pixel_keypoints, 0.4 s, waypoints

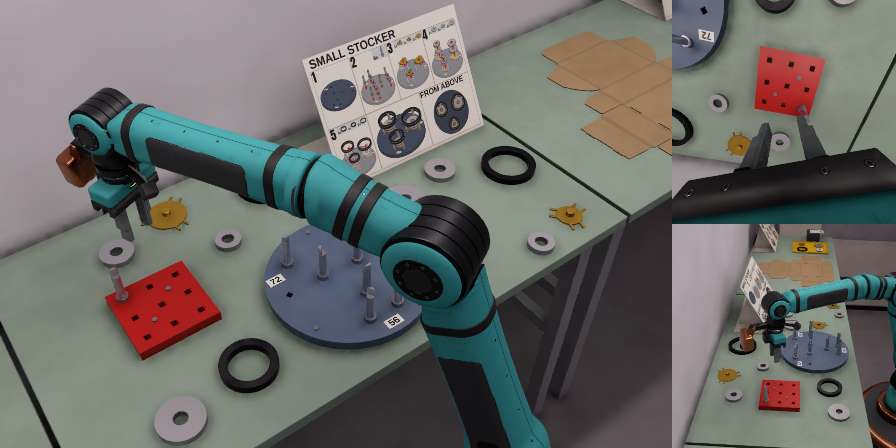R -349 3 1293, 3 72 69, -52 61 -60, 36. Camera 1899, -2 -72 -69

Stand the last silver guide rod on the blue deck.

R262497554289553550267582551
